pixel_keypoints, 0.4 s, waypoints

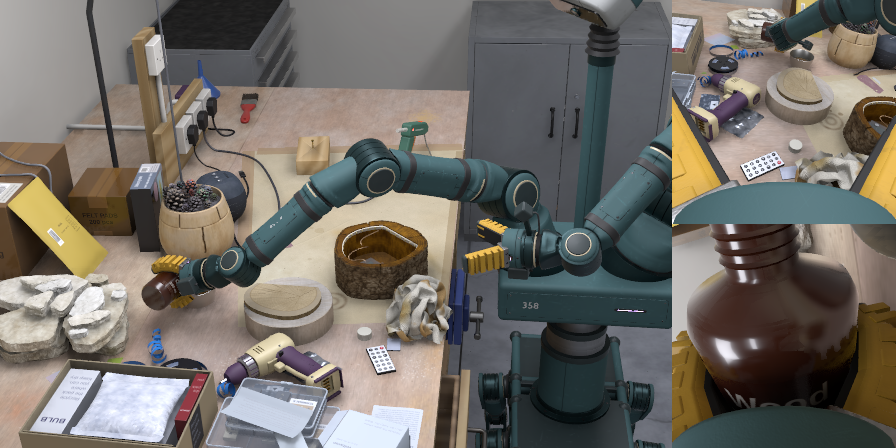R -365 127 2083, -86 20 48, 37 88 29, 58. L 243 39 1761, -94 -5 35, 33 -48 81, 87. Camera 2120, -4 -87 -50

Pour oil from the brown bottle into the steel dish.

R377569502325563502335607496 L698537500638508501625554499
